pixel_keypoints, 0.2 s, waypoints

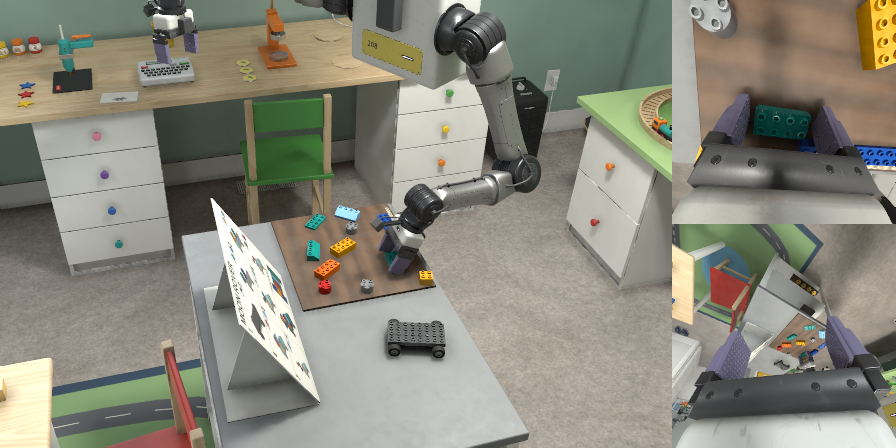R -406 -439 1885, 2 87 50, 52 -44 74, 94. L 141 86 1867, -42 79 45, -25 -58 78, 78. Base. Camera 1206, 1 -81 -59

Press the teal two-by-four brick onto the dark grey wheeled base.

R336173500 L576493500550539492558560508 B500500500
